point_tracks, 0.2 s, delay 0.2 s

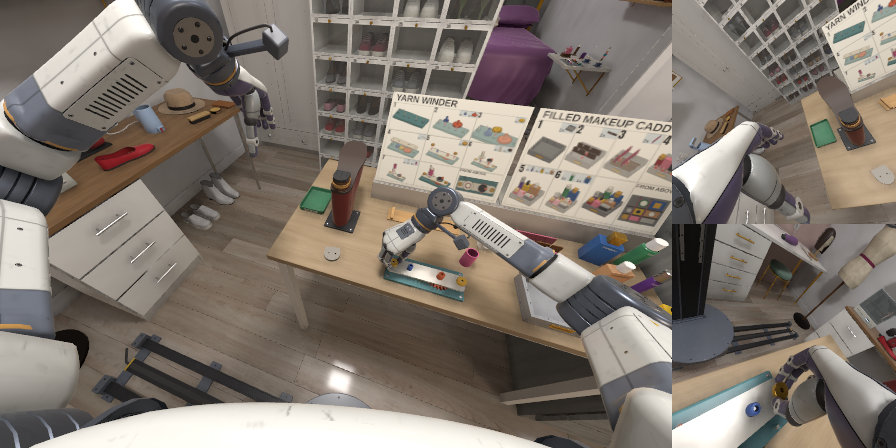R 170 111 657, 0 67 75, -96 22 -19, 17, tips 15 30 124, 24 62 125, 6 61 125, -10 40 64, -21 40 57. L -154 -183 467, 0 67 74, -7 74 -67, 96, tips 15 12 123, 21 -106 124, 4 -106 125, -13 -107 122, -28 -104 102. Base. Camera 611, 0 -67 -74
0: (402.1, 235.1, 0.568)
1: (398.6, 259.2, 0.661)
2: (387.2, 262.3, 0.654)
3: (0.015, 0.030, 0.124)
4: (0.024, 0.062, 0.125)
5: (0.006, 0.061, 0.125)
6: (-0.010, 0.040, 0.064)
7: (-0.021, 0.040, 0.057)
10: (243.6, 66.9, 0.378)
11: (252.3, 149.7, 0.429)
12: (268.5, 122.8, 0.506)
13: (0.015, 0.012, 0.123)
14: (0.021, -0.106, 0.124)
15: (0.004, -0.106, 0.125)
16: (-0.013, -0.107, 0.122)
17: (-0.028, -0.104, 0.102)
base: (0.000, 0.000, 0.000)

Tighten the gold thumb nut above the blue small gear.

0: (402.0, 235.1, 0.568)
1: (396.7, 261.1, 0.656)
2: (389.3, 260.3, 0.658)
3: (0.018, 0.052, 0.117)
4: (0.022, 0.053, 0.123)
5: (0.006, 0.050, 0.120)
6: (-0.010, 0.040, 0.059)
7: (-0.021, 0.040, 0.054)
10: (243.6, 66.9, 0.378)
11: (252.3, 149.7, 0.428)
12: (268.5, 122.8, 0.506)
